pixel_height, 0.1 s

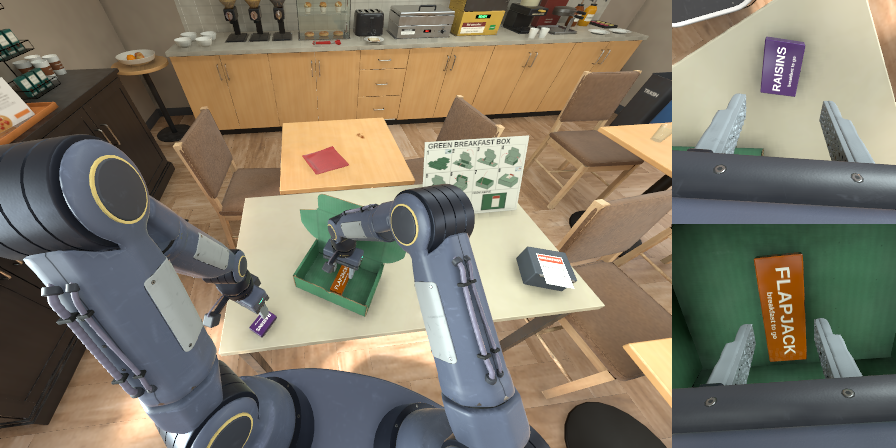R 22 721 432, 0 100 0, -91 0 41, 50. L -221 660 284, 1 100 5, -89 -1 46, 63. Base. Camera 779, 0 75 66, 100 0 0

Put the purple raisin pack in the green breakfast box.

R342263099500500500500 L254314085495506501500 B500500500
